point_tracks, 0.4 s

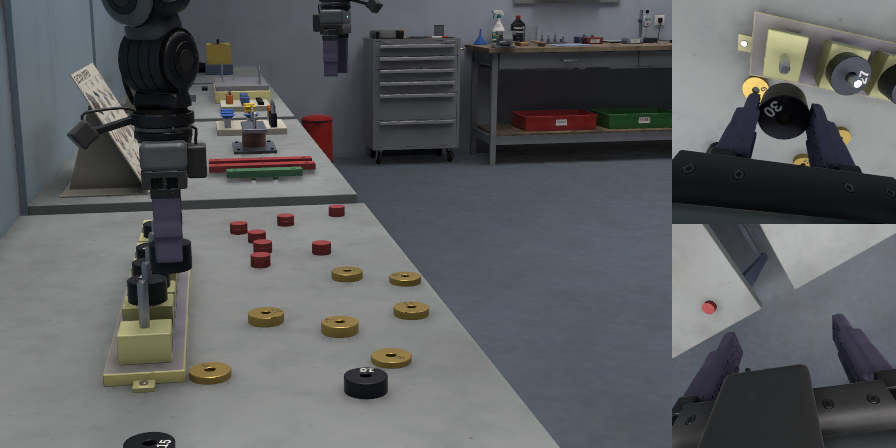R 0 -328 2065, 1 97 22, 20 -22 95, 94. L -189 24 1109, 2 97 23, -14 -22 96, 47. Base. Camera 415, -1 -97 -22
0: (334.5, 9.9, 2.038)
1: (329.6, 69.9, 2.011)
2: (340.4, 66.1, 2.120)
10: (162.7, 139.2, 1.082)
11: (169.3, 237.1, 1.141)
12: (167.8, 251.6, 1.077)
base: (0.000, 0.000, 0.000)

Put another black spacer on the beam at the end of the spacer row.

0: (334.6, 10.0, 2.039)
1: (329.6, 70.0, 2.011)
2: (340.4, 66.2, 2.120)
10: (132.7, 140.7, 1.072)
11: (140.3, 240.6, 1.127)
12: (137.5, 253.0, 1.072)
